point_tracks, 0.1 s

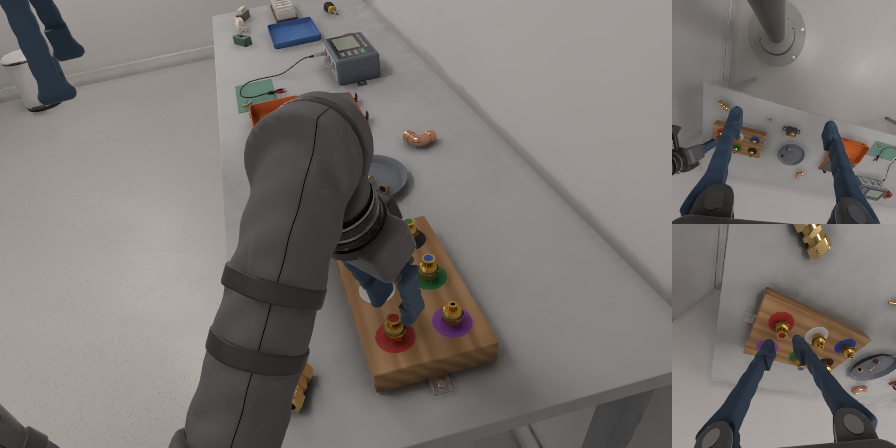R 67 86 560, 35 55 76, -73 -36 59, 27. L -302 -172 546, 13 77 63, -33 -56 76, 124. Camera 522, -13 -77 -63
0: (362.3, 243.6, 0.469)
1: (411.6, 308.3, 0.546)
2: (378.2, 289.7, 0.574)
10: (0.2, -54.7, 0.470)
11: (66.5, 47.8, 0.600)
12: (54.0, 90.8, 0.491)

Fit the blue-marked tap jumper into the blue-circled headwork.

0: (377.8, 219.2, 0.485)
1: (422.0, 287.1, 0.562)
2: (389.0, 269.8, 0.590)
10: (0.3, -54.7, 0.470)
11: (66.6, 47.8, 0.600)
12: (54.1, 90.8, 0.491)
